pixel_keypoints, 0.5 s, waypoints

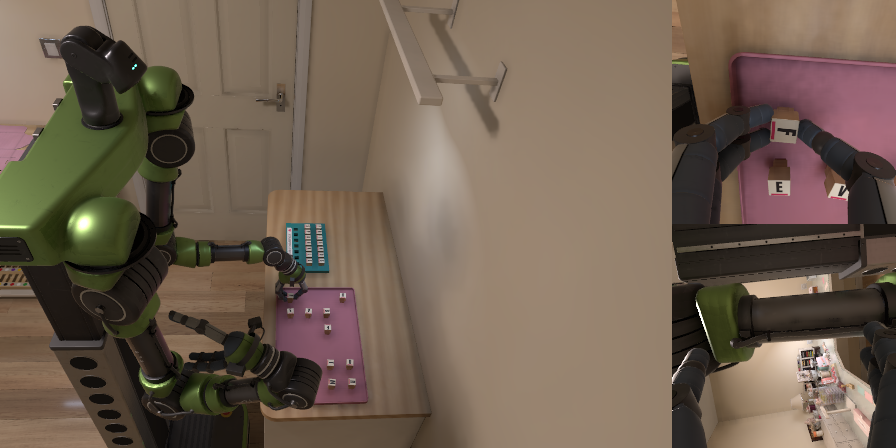R -287 223 931, -97 -14 17, 1 74 67, 126, tips 0 -75 146, 12 74 147, -12 74 147. L -160 252 1706, -11 72 68, 99 5 12, 18, tips 0 18 145, 12 -17 146, -12 -17 146. Base. Camera 1410, 10 -72 -69

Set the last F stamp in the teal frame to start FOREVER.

R409689500 L457559489458593490451593491t500488496i500509497m500510497 B500500500
